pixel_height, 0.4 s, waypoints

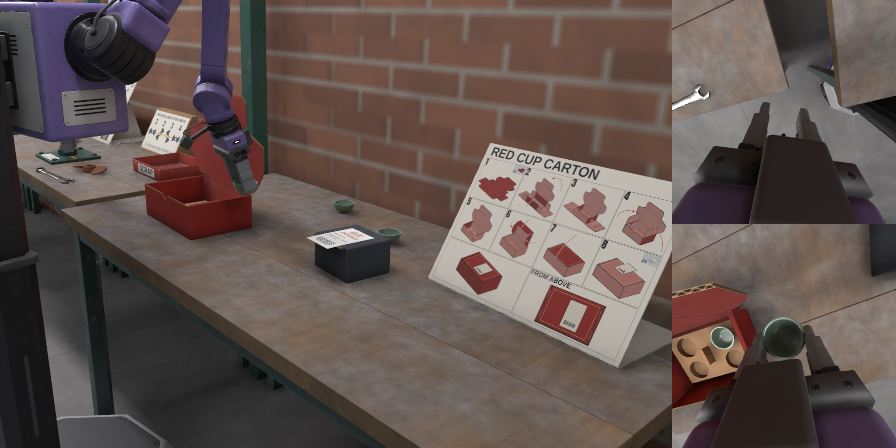R -203 366 1426, 26 96 14, 50 -1 -86, 54. L -745 367 1811, 9 99 10, 22 8 -97, 40. Base. Camera 509, 1 31 95, 100 -2 0

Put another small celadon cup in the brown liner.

R194171144506485493494 L068145142 B500500500
